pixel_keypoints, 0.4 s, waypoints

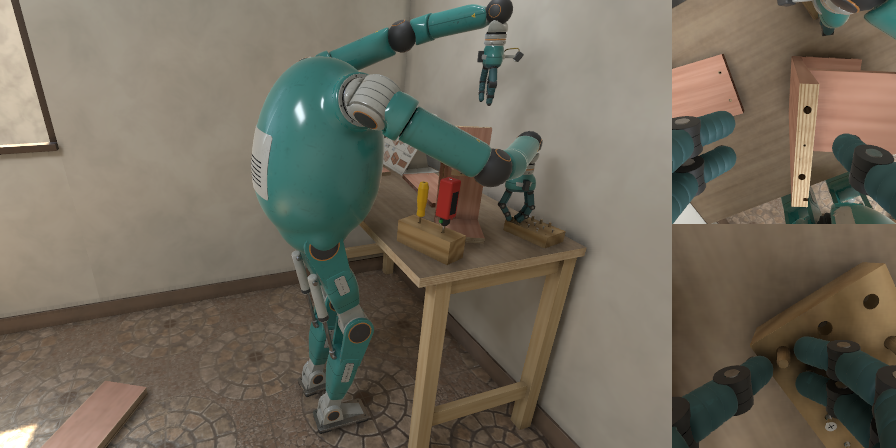R 566 -24 1315, -1 91 41, 100 0 2, 12, tips 0 -15 145, 12 14 147, -12 14 147. L 457 -380 1249, 1 91 42, -17 41 -89, 57, tips 0 38 145, 12 -37 146, -12 -37 146. Base. Camera 1325, 1 -91 -41

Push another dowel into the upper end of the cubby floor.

R683434499673487499679487499t500507500i500491500m500491500 L655248500651314497647309503t500500500i500499500 B500500500
